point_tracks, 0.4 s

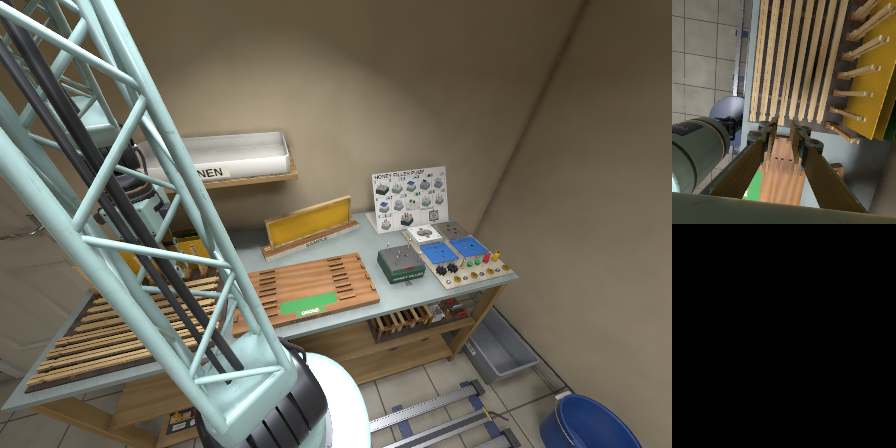R -463 127 654, 0 80 60, -27 -58 77, 26. Base. Head -106 37. Camera 739, 0 -80 -60
0: (156.5, 235.1, 0.581)
1: (174.1, 272.4, 0.636)
2: (178.4, 261.0, 0.671)
base: (0.000, 0.000, 0.000)
head: (-1.846, 0.647)

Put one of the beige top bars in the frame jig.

0: (164.8, 248.1, 0.609)
1: (180.9, 282.7, 0.664)
2: (184.7, 271.2, 0.699)
